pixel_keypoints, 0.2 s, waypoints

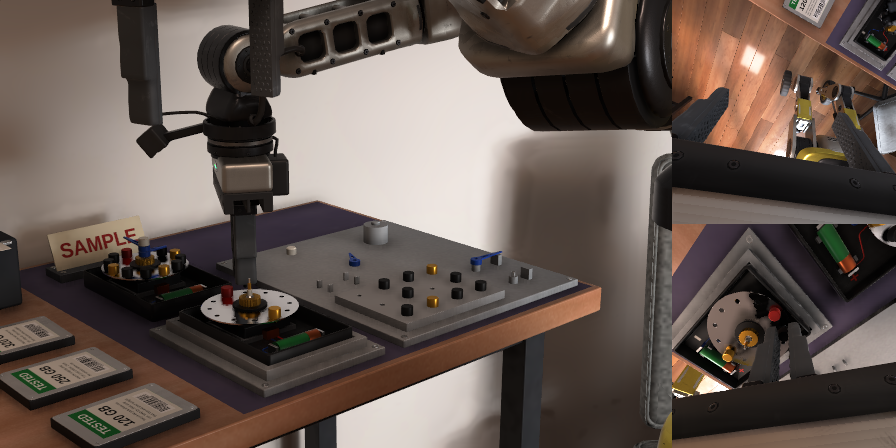R -91 45 1104, 1 96 29, -19 -28 94, 11. L -85 -89 738, 1 96 29, 57 -24 79, 110. Base. Camera 1266, -1 -96 -28

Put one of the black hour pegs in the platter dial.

R404390501410572502407559499 B500500500
